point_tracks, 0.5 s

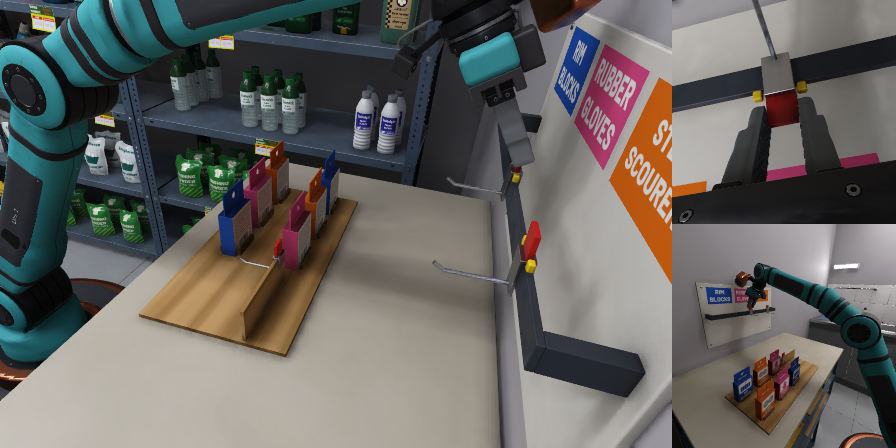R 199 -82 440, 46 82 35, 29 -50 81, 23. Camera 481, 6 -83 -55
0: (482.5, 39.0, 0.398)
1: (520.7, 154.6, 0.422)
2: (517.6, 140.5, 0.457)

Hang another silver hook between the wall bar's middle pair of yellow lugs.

0: (480.4, 45.0, 0.401)
1: (517.6, 155.4, 0.435)
2: (516.3, 148.7, 0.451)
